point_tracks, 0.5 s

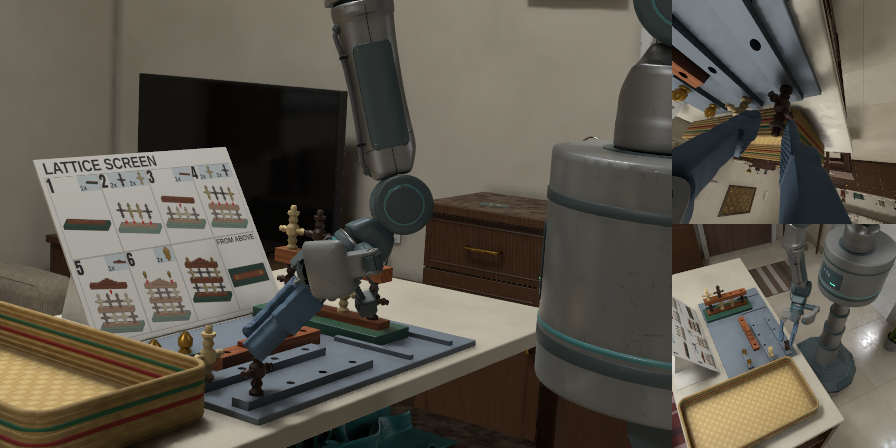R -96 150 1374, -71 70 -1, 18 17 -97, 30. Base. Camera 1329, 5 -98 -17
0: (326.2, 276.0, 1.375)
1: (254.7, 338.8, 1.398)
2: (259.4, 349.8, 1.350)
base: (0.000, 0.000, 0.000)

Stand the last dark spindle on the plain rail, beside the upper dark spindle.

0: (320.9, 281.5, 1.378)
1: (249.6, 344.2, 1.400)
2: (254.2, 355.4, 1.352)
